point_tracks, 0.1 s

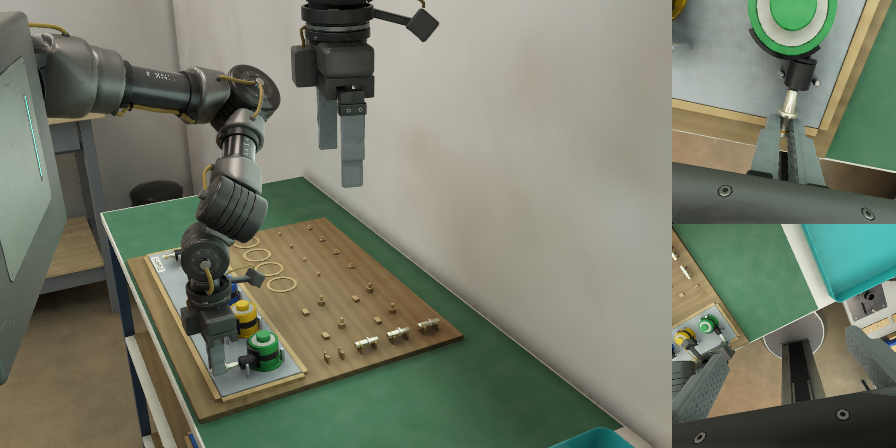R 3 -73 708, 1 91 42, 21 41 -89, 110. L -194 229 1095, 1 91 42, 45 37 -82, 9. Base. Camera 1539, -1 -91 -42
0: (337.0, 37.5, 0.657)
1: (326.3, 136.1, 0.765)
2: (352.4, 175.4, 0.650)
10: (209.2, 300.3, 1.045)
11: (218.5, 368.6, 1.083)
12: (213.1, 358.9, 1.107)
base: (0.000, 0.000, 0.000)

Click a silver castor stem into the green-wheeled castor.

0: (336.8, 37.4, 0.658)
1: (326.2, 136.0, 0.766)
2: (352.2, 175.3, 0.650)
10: (211.2, 300.0, 1.046)
11: (219.5, 366.8, 1.087)
12: (215.7, 360.0, 1.104)
